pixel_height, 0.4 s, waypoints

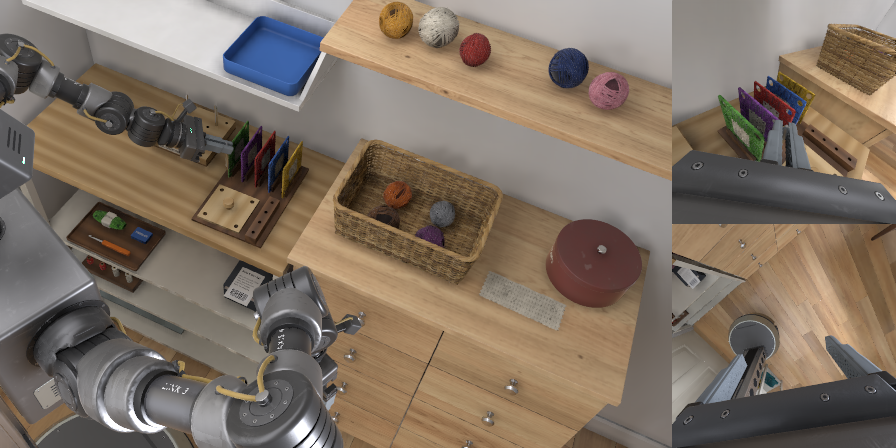R 40 1077 480, 0 100 0, 69 0 -73, 110. L -159 1262 1187, 88 44 18, 20 0 -98, 7. Base. Camera 1415, 7 79 60, 100 -9 0

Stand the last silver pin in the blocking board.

R300381338 L182119140501444500493 B500500500
